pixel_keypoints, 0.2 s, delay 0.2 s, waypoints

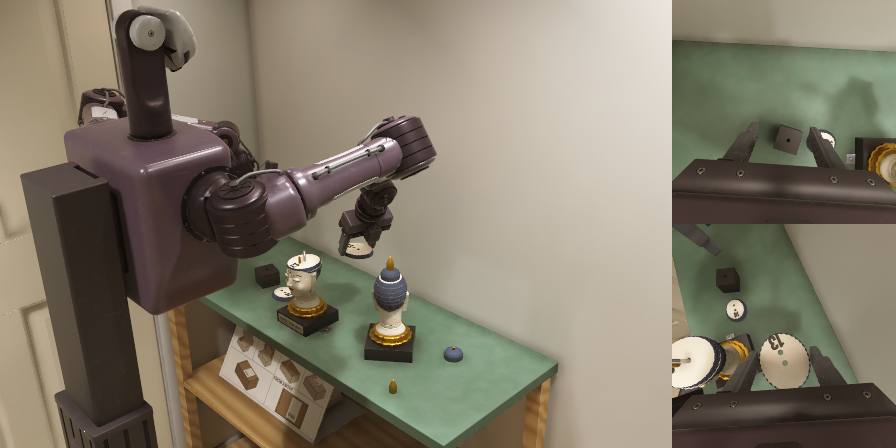R 50 52 1779, -19 61 77, 90 -21 39, 67. L -173 17 1950, 31 75 58, 64 29 -71, 66. Base. Camera 948, -3 -91 -41

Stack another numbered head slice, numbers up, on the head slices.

R520449493490519467503497487 L414461519439521521422508517 B500500500
